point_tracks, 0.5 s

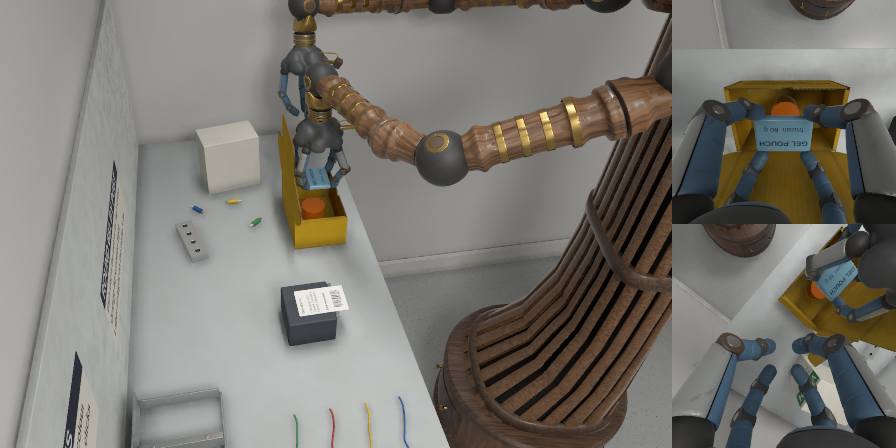R -84 -324 1676, 0 88 47, -98 9 -16, 39, tips 0 -30 179, 30 0 179, 0 29 179, -30 0 179. L -49 -131 1592, -5 75 65, 84 38 -38, 81, tips 0 51 178, 51 1 178, -2 -51 178, -52 -2 178. Base. Camera 1100, 5 -76 -65
0: (304.3, 65.7, 1.620)
1: (315.7, 107.9, 1.681)
2: (295.0, 109.0, 1.671)
3: (0.000, -0.030, 0.179)
4: (0.030, 0.000, 0.179)
5: (0.000, 0.029, 0.179)
6: (-0.030, 0.000, 0.179)
10: (318.1, 136.1, 1.514)
11: (332.6, 180.9, 1.573)
12: (301.2, 167.5, 1.612)
13: (0.000, 0.051, 0.178)
14: (0.051, 0.001, 0.178)
15: (-0.002, -0.051, 0.178)
16: (-0.052, -0.002, 0.178)
base: (0.000, 0.000, 0.000)

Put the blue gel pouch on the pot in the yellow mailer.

0: (304.2, 65.7, 1.620)
1: (315.6, 107.9, 1.681)
2: (294.8, 109.1, 1.672)
10: (315.1, 154.5, 1.547)
11: (327.1, 196.7, 1.608)
12: (301.0, 185.3, 1.641)
13: (-0.001, 0.038, 0.174)
14: (0.033, -0.011, 0.173)
15: (0.011, -0.034, 0.172)
16: (-0.033, 0.011, 0.172)
